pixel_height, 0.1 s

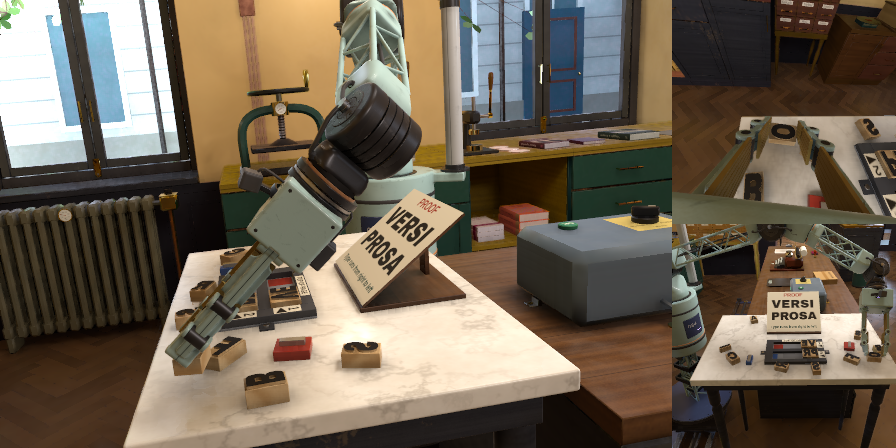R -203 280 650, -72 69 -1, -1 1 100, 50. Base. Camera 356, -2 23 97, 100 8 0

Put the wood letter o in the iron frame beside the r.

R199310094504520499494 B500500500
